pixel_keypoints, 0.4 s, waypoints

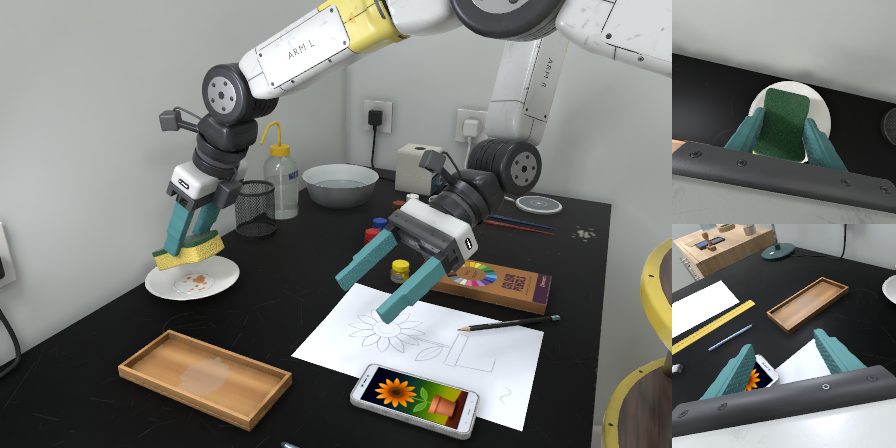R 38 88 662, -73 64 -22, -53 -34 77, 80. L -229 22 811, -42 73 54, 46 -35 82, 52. Camera 442, 1 -92 -40

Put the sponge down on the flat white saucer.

R596510503554629503509577503 L376431535368506529339529536
